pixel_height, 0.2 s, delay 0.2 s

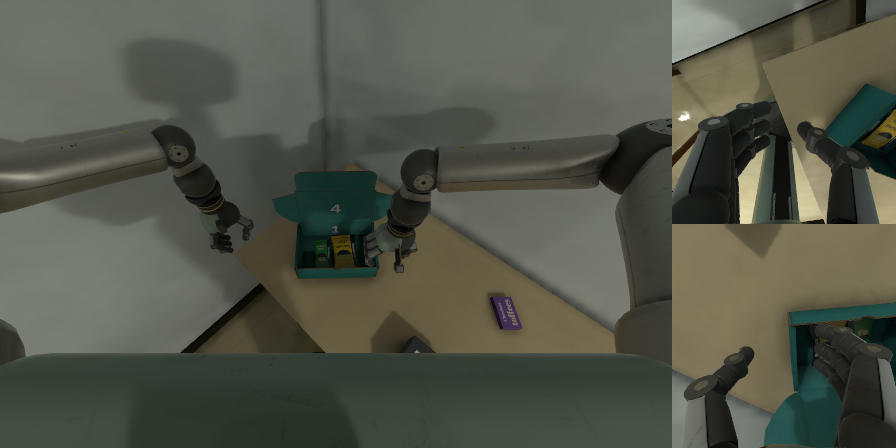R 140 629 305, -2 100 3, -100 -2 -2, 71, tips 0 -45 145, 23 44 146, 0 44 147, -23 44 146. L -282 626 352, 5 100 -6, 91 -2 41, 30, tips 0 25 145, 23 -23 147, 0 -23 146, -23 -23 147. Base. Head 0 57. Camera 775, 0 84 54, 100 0 0

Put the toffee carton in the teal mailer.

R422264149498501499501t500500500i500500500m500500500r500500500 L235238150500500500499t500500500i500500500m500500500r500500500 B500500500
